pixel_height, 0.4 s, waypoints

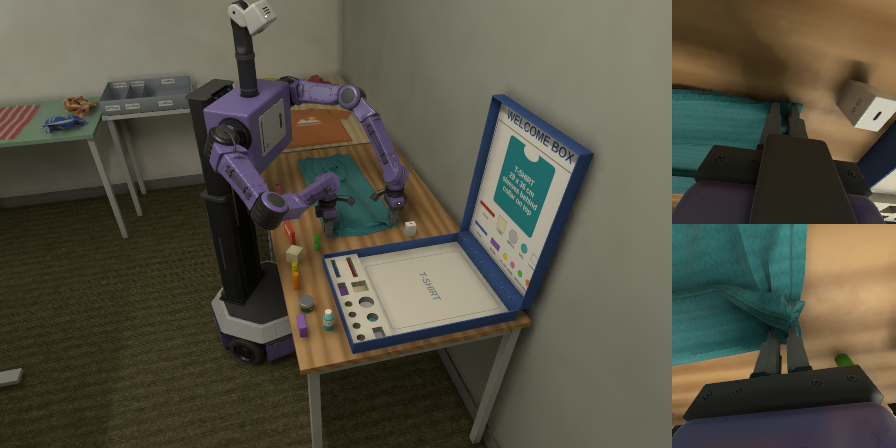R -34 1039 1361, 1 100 0, 24 0 -97, 14. L 219 1039 1431, 1 100 0, 24 0 -97, 13. Base. Camera 1056, 0 59 80, 100 0 0

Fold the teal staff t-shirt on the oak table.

R327230014501500501495 L391219014500500501496 B500500500
